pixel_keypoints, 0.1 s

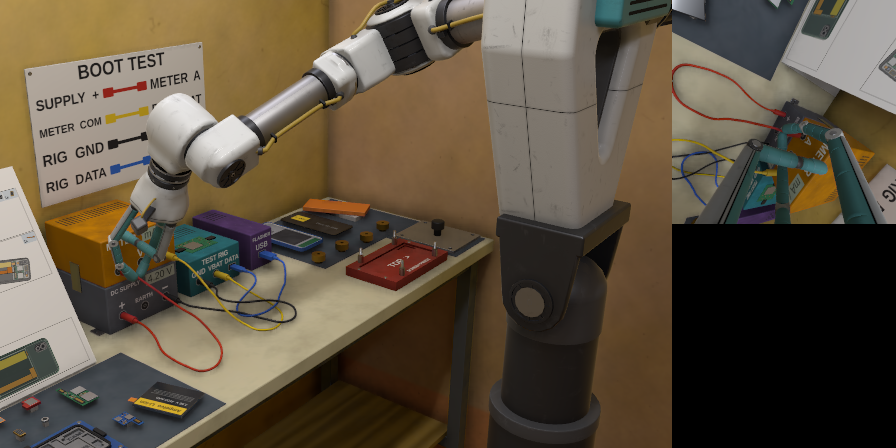R -312 78 1282, -36 71 60, -67 -64 36, 31, tips 0 53 154, 6 0 199, -6 0 199. Base. Camera 646, 1 -93 -36

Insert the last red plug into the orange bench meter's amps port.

R317490502313593500289552504t500499499i478497491m523500491
